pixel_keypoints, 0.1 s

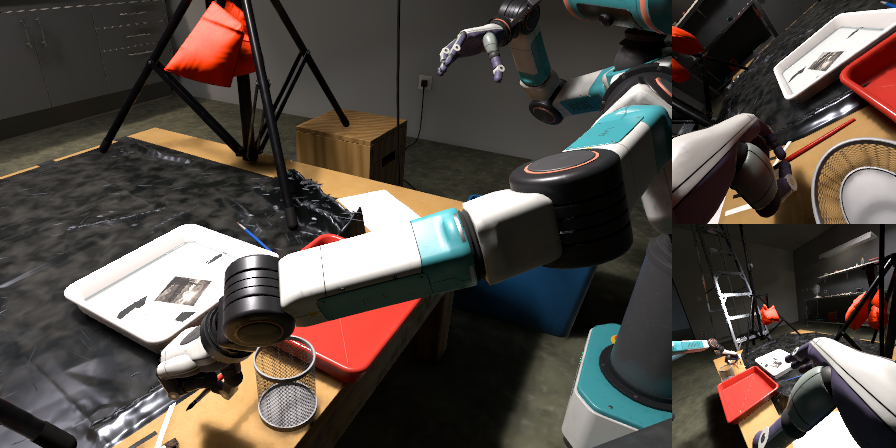R 282 -319 1021, -16 92 -36, -97 -20 -9, 93, tips 15 -10 122, 21 103 119, 4 105 123, -13 105 119, -28 101 98. L -163 219 638, 2 87 49, 91 18 -37, 0, tips 18 -38 104, 20 -56 103, 7 -32 73, -8 -29 66, -17 -30 59. Camera 558, 0 -88 -48

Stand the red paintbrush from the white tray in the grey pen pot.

R637203500 L360641498381752498368745499t500497498i500504498m500500501r500500498l501500501
